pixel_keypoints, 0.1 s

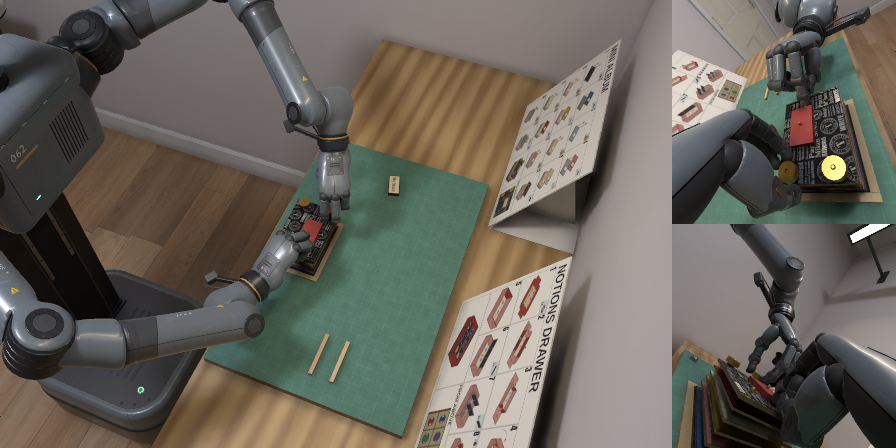R -71 41 1348, 54 -14 83, 40 -83 -39, 0, tips 23 44 80, 23 37 118, 6 44 75, -13 41 66. L -16 -37 1399, 0 57 82, -10 -82 57, 28, tips 16 -25 123, 26 -69 125, 6 -69 124, -13 -41 67. Base. Camera 1205, 0 -59 -81

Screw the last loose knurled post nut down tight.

R430540504464533505469518503t500501500i501511505m500500500r500500500 L491419501489463499495484502t500499500i500500500m500500500r500500500 B500500500
